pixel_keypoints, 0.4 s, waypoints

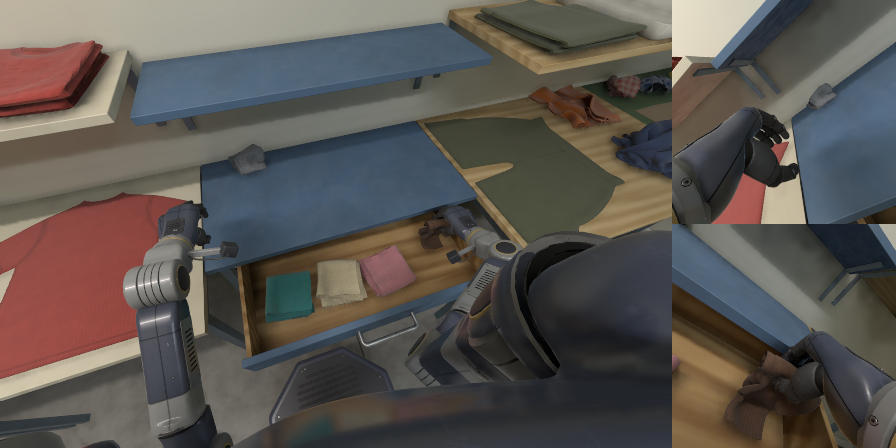R 328 -2 797, -14 11 98, -24 -97 8, 10, tips 16 34 124, 22 60 128, 5 58 127, -12 55 121, -27 49 109. L -317 6 598, -14 13 98, 26 96 -9, 41, tips 15 -19 125, 21 -74 125, 4 -75 125, -12 -75 122, -28 -77 110. Base. Head -18 56. Camera 1431, 0 -56 -83

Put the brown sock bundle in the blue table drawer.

R622491511600502510598493509t504539480i498471487m500486493r501497499l500500500 L345491500371522500366482501t500501500i500500500m500500500r500500500l500500500 B500500500 E501500
